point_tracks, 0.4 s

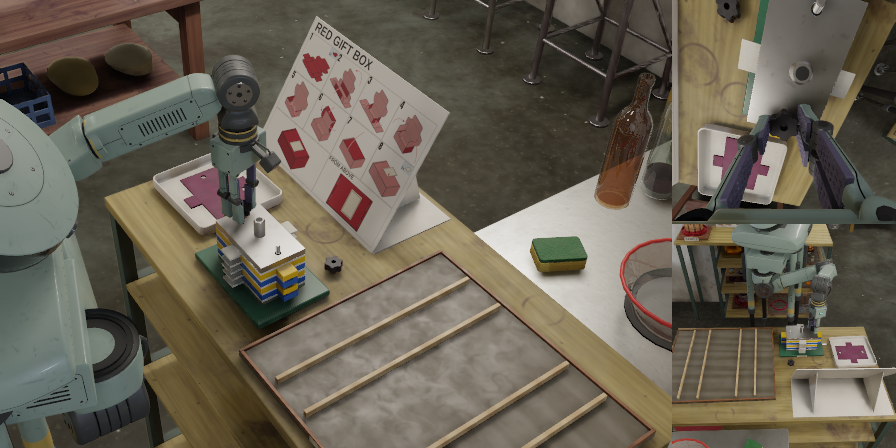R -166 -35 1570, -3 76 65, -63 49 -61, 31. Base. Camera 1126, 3 -76 -65
0: (237.9, 147.2, 1.493)
1: (250.5, 196.3, 1.585)
2: (230.5, 210.0, 1.555)
base: (0.000, 0.000, 0.000)

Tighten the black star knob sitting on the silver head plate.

0: (237.9, 147.2, 1.492)
1: (253.4, 203.5, 1.570)
2: (227.8, 202.7, 1.570)
